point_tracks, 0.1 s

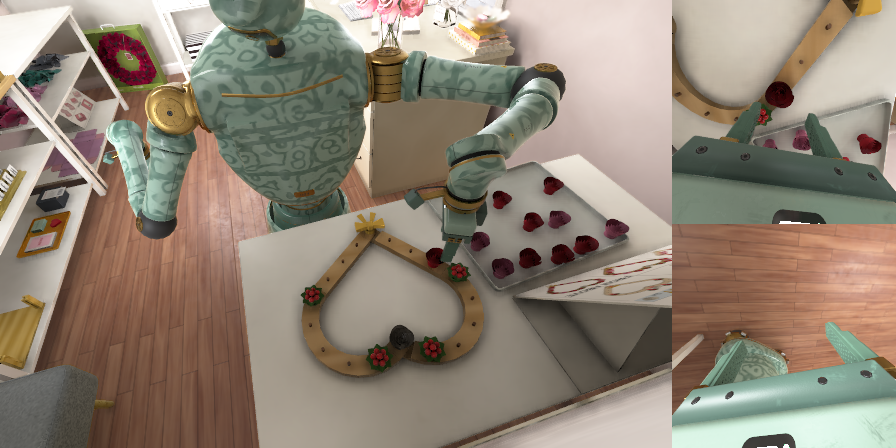R -613 -152 1084, -3 51 86, -51 -75 42, 110. L 226 36 641, 7 63 77, 21 -77 61, 63. Base. Camera 1398, -6 -64 -77
0: (139.2, 154.7, 0.981)
1: (162.1, 192.3, 1.057)
2: (151.7, 166.2, 1.112)
10: (460.2, 200.3, 0.548)
11: (446.1, 225.0, 0.666)
12: (446.1, 257.7, 0.616)
base: (0.000, 0.000, 0.000)

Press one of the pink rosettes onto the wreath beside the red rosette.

0: (139.4, 154.6, 0.981)
1: (162.2, 192.2, 1.057)
2: (151.8, 166.0, 1.112)
10: (483.8, 189.7, 0.553)
11: (464.9, 216.0, 0.672)
12: (466.8, 247.7, 0.621)
